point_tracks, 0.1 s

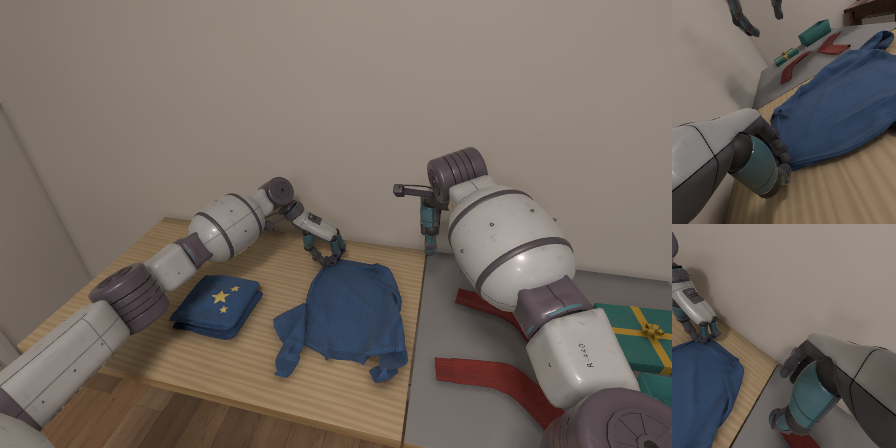R 217 32 902, 3 83 56, 17 -56 82, 56, tips 21 20 153, 30 96 155, 5 96 155. L -32 110 1156, 11 83 55, -99 3 15, 0, tips 23 -52 148, 30 -71 151, 6 -75 151. Camera 752, -4 -83 -56
0: (433.8, 191.6, 0.835)
1: (428.6, 246.5, 0.871)
2: (427.6, 227.5, 0.933)
3: (0.021, 0.020, 0.153)
4: (0.030, 0.096, 0.155)
5: (0.005, 0.096, 0.155)
10: (318.8, 226.7, 1.090)
11: (320.9, 259.9, 1.157)
12: (327.5, 259.8, 1.154)
13: (0.023, -0.052, 0.148)
14: (0.030, -0.071, 0.151)
15: (0.006, -0.075, 0.151)

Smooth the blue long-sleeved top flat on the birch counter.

0: (433.6, 191.5, 0.834)
1: (428.4, 246.4, 0.870)
2: (427.4, 227.4, 0.932)
4: (0.030, 0.095, 0.155)
5: (0.005, 0.096, 0.154)
10: (319.5, 226.7, 1.090)
11: (321.6, 259.9, 1.157)
12: (328.2, 259.8, 1.154)
13: (0.025, -0.071, 0.140)
14: (0.029, -0.056, 0.146)
15: (0.007, -0.069, 0.150)
